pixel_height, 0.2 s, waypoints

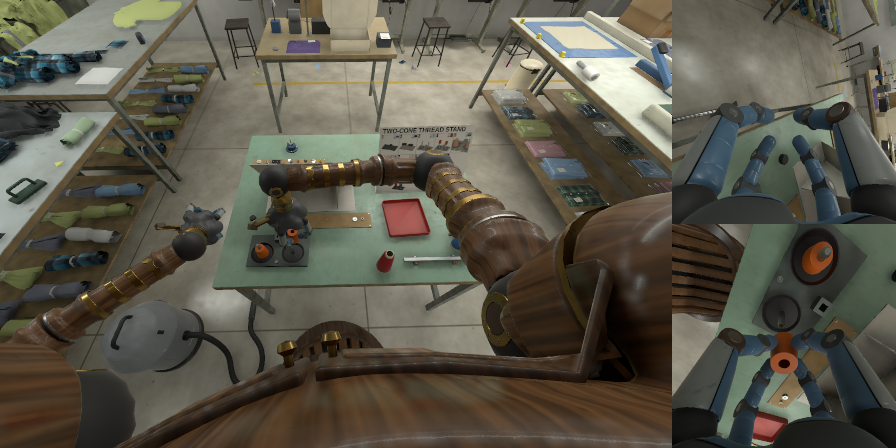R -155 719 396, 0 100 0, 24 0 97, 34, tips 0 -27 178, 27 0 178, 0 27 178, -27 0 178. L -495 732 469, -34 62 71, -49 -76 43, 44, tips 0 32 179, 32 0 178, 0 -32 179, -32 0 179. Base. Head -11 58. Camera 870, 0 85 52, 100 0 0

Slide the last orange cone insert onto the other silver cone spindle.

R288236150499501500485t500509496i487500493m500488494r513500493 L207218137500500500501t500500500i500500500m500500500r500500500 B500500500 E500500
